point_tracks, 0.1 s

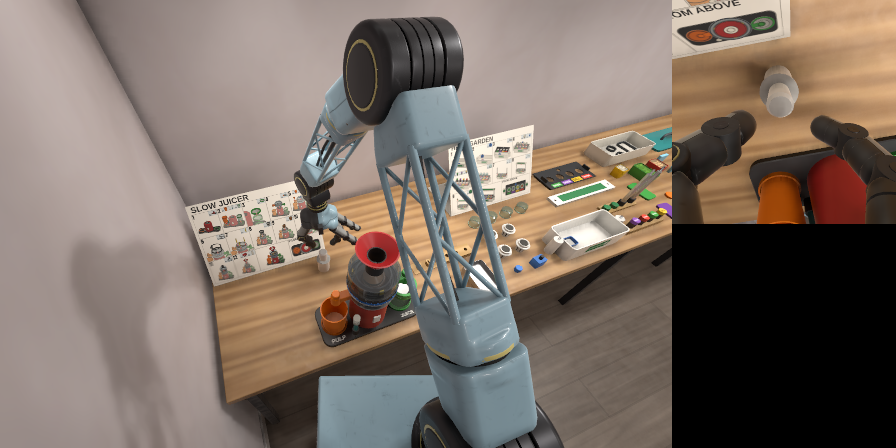R -45 60 1035, 5 64 77, 99 -13 4, 45, tips 0 -35 176, 30 123 158, 0 33 178, -30 119 162. Base. Camera 984, 0 -65 -76
0: (318.4, 217.3, 0.943)
1: (312.1, 242.1, 1.033)
2: (331.3, 239.5, 1.036)
3: (0.000, -0.035, 0.176)
4: (0.030, 0.123, 0.158)
5: (0.000, 0.033, 0.178)
6: (-0.030, 0.119, 0.162)
base: (0.000, 0.000, 0.000)

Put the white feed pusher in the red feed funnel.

0: (318.5, 222.9, 0.960)
1: (312.3, 246.8, 1.050)
2: (331.2, 244.2, 1.053)
4: (0.030, 0.126, 0.156)
6: (-0.030, 0.124, 0.157)
